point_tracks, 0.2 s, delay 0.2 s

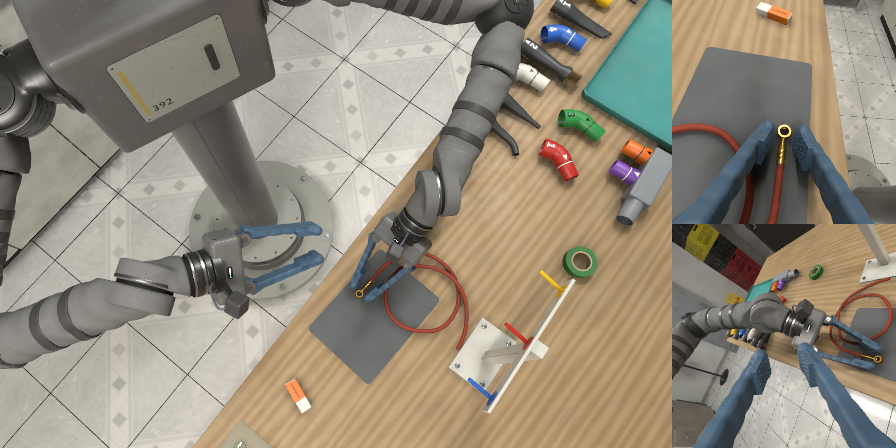R -39 31 796, 86 -21 46, 4 93 36, 32. L 56 126 1010, -48 72 51, -74 -64 21, 22. Camera 1025, -2 -29 -96
0: (236.5, 262.2, 0.741)
1: (308.9, 227.7, 0.787)
2: (310.8, 258.2, 0.805)
10: (396.1, 244.2, 0.950)
11: (355.5, 279.6, 1.015)
12: (371.4, 293.7, 1.006)

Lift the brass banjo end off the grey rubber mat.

0: (236.7, 262.5, 0.741)
1: (309.1, 227.9, 0.787)
2: (311.0, 258.4, 0.805)
10: (395.2, 244.8, 0.955)
11: (358.0, 282.7, 1.019)
12: (368.3, 291.8, 1.013)
